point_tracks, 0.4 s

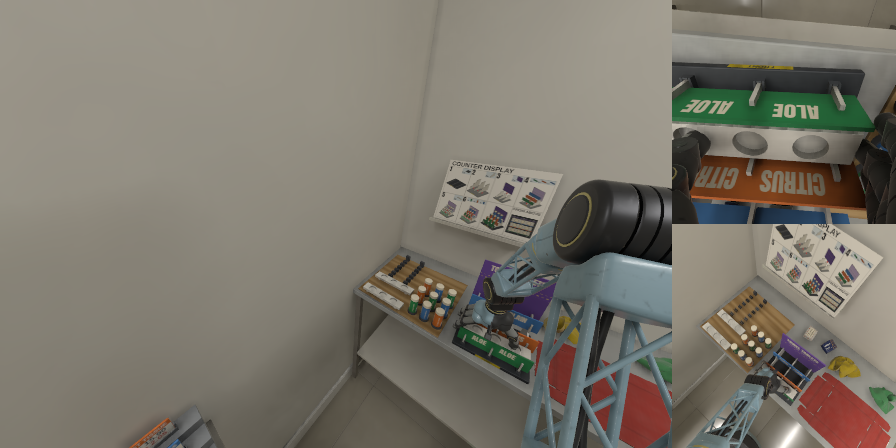R 573 411 857, 23 75 62, -76 -26 59, 142, tips 0 -86 176, 30 95 176, 0 79 179, -30 95 176. Base. Camera 854, 0 -89 -46
0: (491.1, 314.8, 0.782)
1: (510.7, 342.6, 0.809)
2: (461.5, 319.6, 0.905)
3: (0.000, -0.086, 0.176)
4: (0.030, 0.095, 0.176)
5: (0.000, 0.079, 0.179)
6: (-0.030, 0.095, 0.176)
base: (0.000, 0.000, 0.000)

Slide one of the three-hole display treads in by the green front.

0: (490.3, 316.8, 0.787)
1: (507.4, 343.3, 0.817)
2: (463.0, 322.3, 0.905)
3: (0.000, -0.075, 0.179)
5: (0.000, 0.062, 0.182)
